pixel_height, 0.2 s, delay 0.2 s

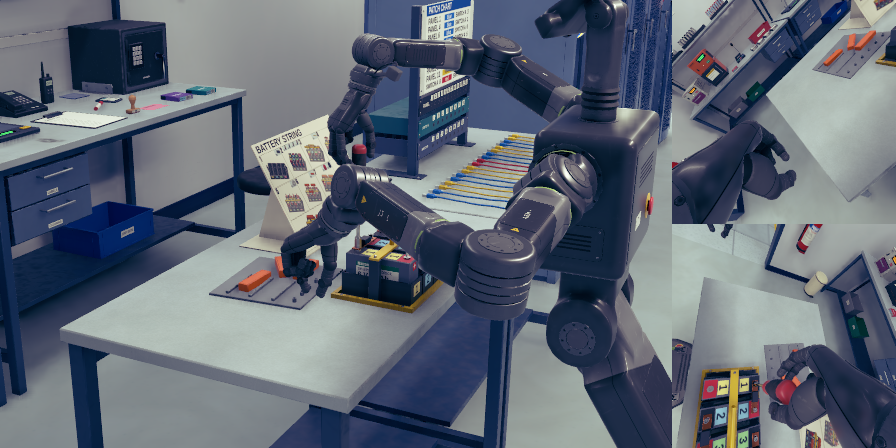R 50 484 1917, 27 95 15, -84 31 -45, 38, tips 15 20 125, 24 73 125, 6 73 126, -10 40 66, -22 40 59. L -37 591 1451, 0 100 0, 81 0 -58, 6, tips 16 -32 124, 16 -62 126, 6 -43 74, -10 -40 66, -22 -39 59. Base. Camera 792, 0 31 95, 100 0 0

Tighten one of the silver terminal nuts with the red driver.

R359157308500397500501t500500500i500500500m500500500r500500500l501499501 L312287201500500500501t500500500i500500500m500500500l500500499 B500500500
